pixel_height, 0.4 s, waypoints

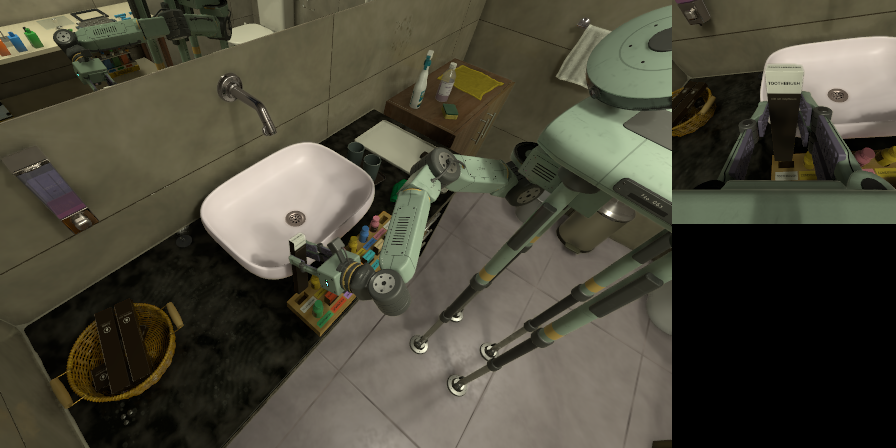R -34 630 398, -71 42 57, 66 11 74, 36. Base. Camera 864, 6 78 62, 100 -7 0

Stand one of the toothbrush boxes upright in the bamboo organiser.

R302266187500500500496 B500500500
